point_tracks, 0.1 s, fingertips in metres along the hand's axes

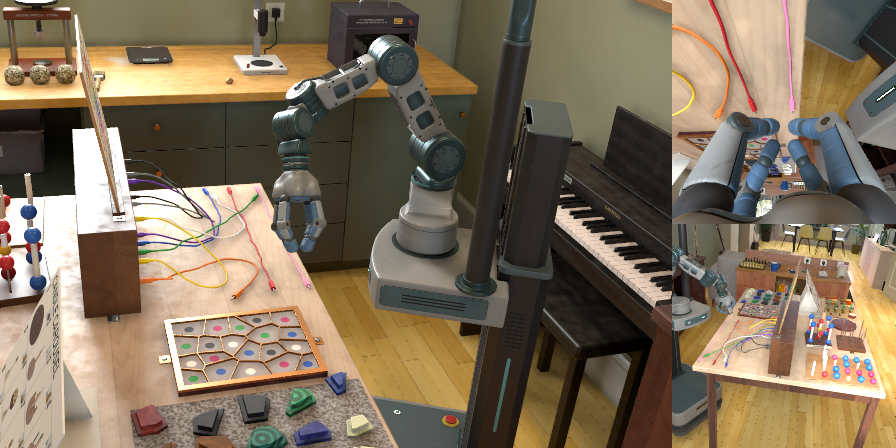R -80 44 1742, 5 100 -5, 85 -7 -52, 23, tips 0 -21 158, 21 0 157, 0 21 157, -21 0 158. Base. Camera 925, 7 -89 -45
0: (295.5, 188.1, 1.747)
1: (290.2, 243.7, 1.753)
2: (306.5, 242.6, 1.730)
3 thumb: (0.000, -0.021, 0.158)
4 index: (0.021, 0.000, 0.157)
5 middle: (0.000, 0.021, 0.157)
6 ring: (-0.021, 0.000, 0.158)
base: (0.000, 0.000, 0.000)

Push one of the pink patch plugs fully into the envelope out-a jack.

0: (299.7, 195.1, 1.740)
1: (295.7, 251.0, 1.746)
2: (312.7, 249.6, 1.725)
5 middle: (0.000, 0.020, 0.157)
